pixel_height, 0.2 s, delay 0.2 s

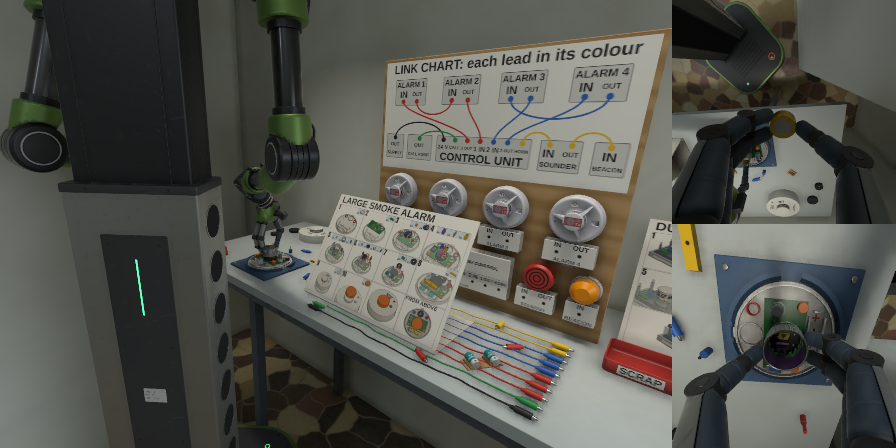R -214 408 1159, 3 100 -4, -54 -2 -84, 43, tips 0 -30 145, 12 30 147, -12 30 147. L -466 252 1116, 2 100 -3, -60 3 80, 23, tips 0 21 145, 12 -20 147, -12 -19 147. Base. Camera 474, 0 27 96, 100 -1 0

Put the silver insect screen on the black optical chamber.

R269246063500500500485t500504499i500496499m500497499 L184201222500500500485t500496499i500503499m500504499 B500500500
